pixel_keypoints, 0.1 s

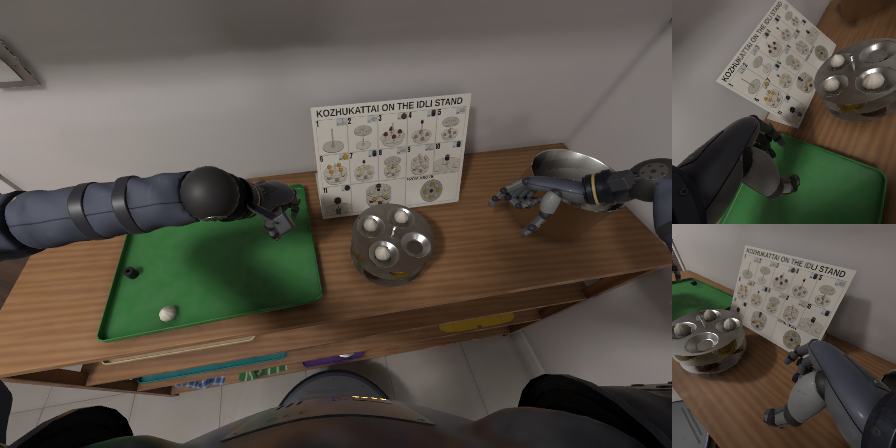R 393 -18 610, -45 68 58, -44 -74 51, 52, tips 15 1 124, 15 92 126, 6 44 74, -9 40 66, -21 39 60. L -107 0 572, 0 57 82, -47 73 -50, 31, tips 15 -15 124, 15 -78 125, 6 -44 74, -10 -40 66, -21 -39 59. Base. Head -3 55. Camera 641, 0 -57 -82

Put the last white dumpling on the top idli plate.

R719425500684506497658469503t499500500i500500500m500500500r500500500l500500500 L415463504420530503436505501t500500500i500500500m500500500r500500499l500500500 B500500500
